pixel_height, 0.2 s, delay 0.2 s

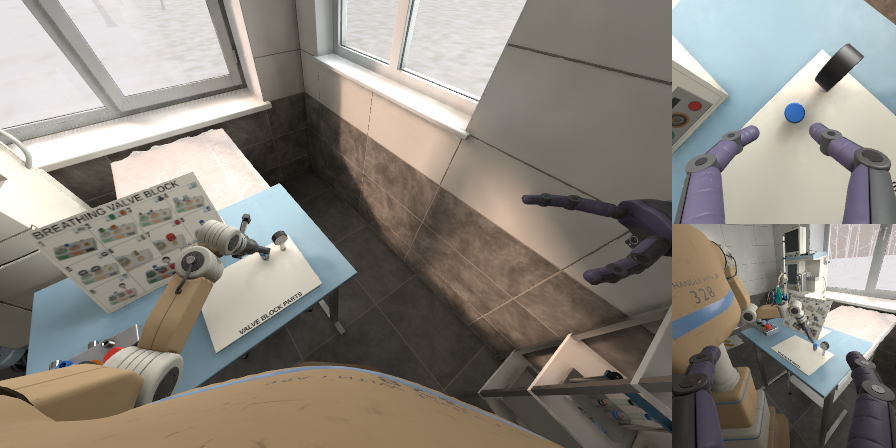R 322 259 191, -98 19 6, 8 12 99, 126, tips 0 -74 146, 0 74 147. L -269 625 386, -4 91 42, 99 9 -11, 51, tips 0 34 146, 0 -34 147. Base. Camera 728, 0 78 62, 100 0 0

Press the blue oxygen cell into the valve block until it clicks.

R560231469500500500500 L261248077512502488501t500500500i500499500 B500500500
